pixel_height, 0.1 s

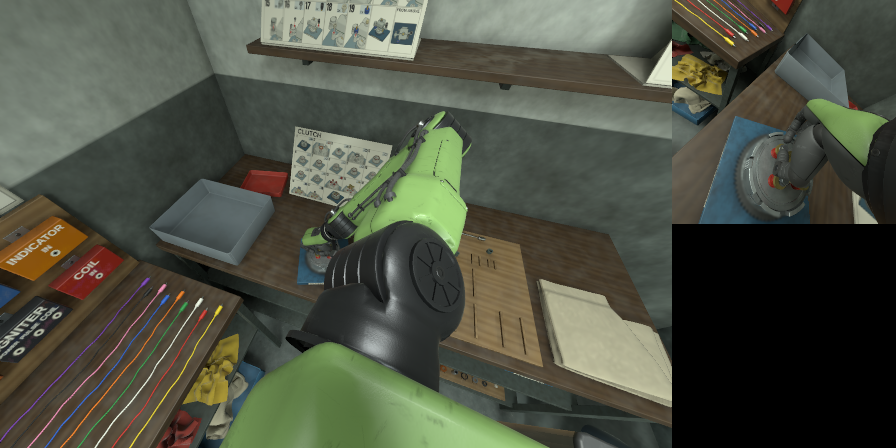R -64 674 397, 9 100 3, -94 8 32, 5, tips 18 32 106, 18 62 108, 7 43 74, -10 40 66. Base. Head -66 52. Camera 767, 0 79 61, 100 0 0

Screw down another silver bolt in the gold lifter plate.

R317252093500497499501t500500500i501500500m500500500r500500500 B500500500
